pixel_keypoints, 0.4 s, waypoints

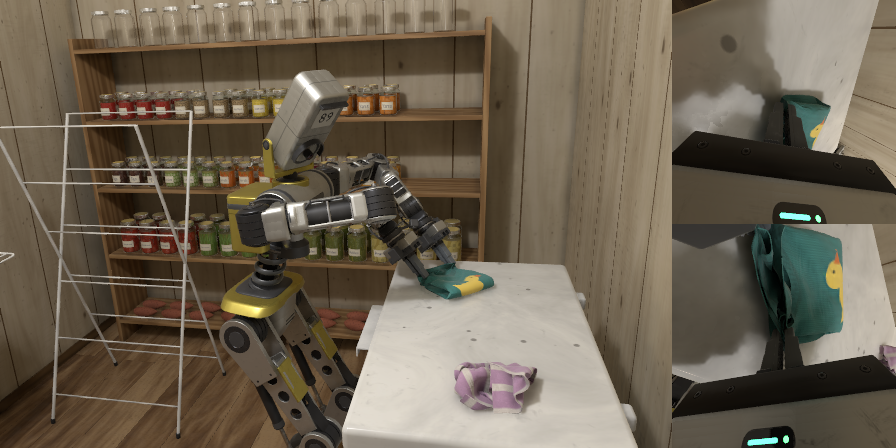R 252 147 1683, 61 79 -7, 49 -43 -76, 5. L 348 118 1762, 55 81 -21, 46 -49 -74, 5. Base. Camera 1535, -4 -95 -30

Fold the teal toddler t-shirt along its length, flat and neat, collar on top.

R555532503582578496585574501 L583513505612553502605562505 B500500500
